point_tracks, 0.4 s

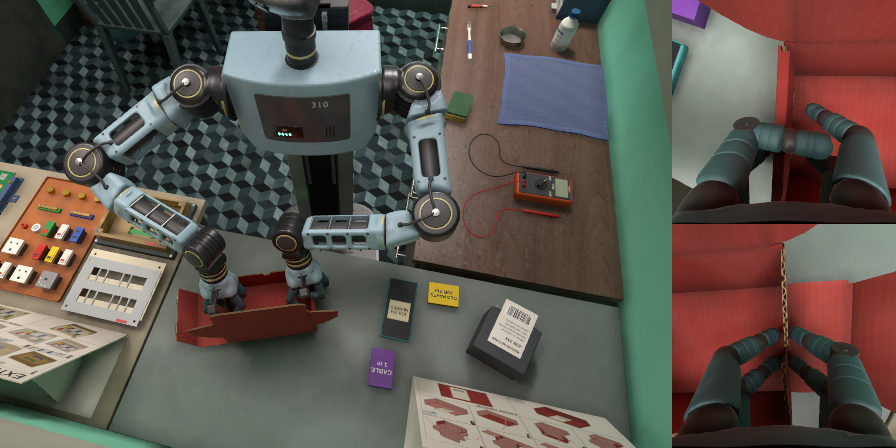R -263 210 1031, 6 72 69, -99 10 -2, 9, tips 18 -11 130, 19 14 131, -19 12 130, -19 -12 130. L -56 188 1035, 19 77 61, -98 22 3, 0, tips 18 30 131, 19 22 79, -19 -8 127, -19 13 128. Base. Camera 1834, -3 -47 -88
0: (215.5, 277.4, 0.948)
1: (233.9, 307.8, 1.031)
2: (222.2, 309.0, 1.031)
3: (0.018, -0.011, 0.130)
4: (0.019, 0.014, 0.131)
5: (-0.019, 0.012, 0.130)
6: (-0.019, -0.012, 0.130)
10: (300.4, 264.9, 0.962)
11: (308.2, 300.4, 1.035)
12: (316.1, 298.6, 1.034)
13: (0.018, 0.030, 0.131)
14: (0.019, 0.022, 0.079)
15: (-0.019, -0.008, 0.127)
16: (-0.019, 0.013, 0.128)
base: (0.000, 0.000, 0.000)

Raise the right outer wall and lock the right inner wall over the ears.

0: (203.1, 270.4, 0.895)
1: (242.2, 300.5, 0.977)
2: (197.1, 305.3, 0.980)
3: (0.019, -0.051, 0.131)
4: (0.019, 0.052, 0.131)
5: (-0.019, 0.060, 0.129)
6: (-0.019, -0.051, 0.131)
10: (306.9, 264.3, 0.965)
11: (308.6, 300.1, 1.038)
12: (316.7, 299.0, 1.039)
14: (0.019, 0.017, 0.093)
15: (-0.019, 0.008, 0.118)
16: (-0.019, -0.001, 0.122)
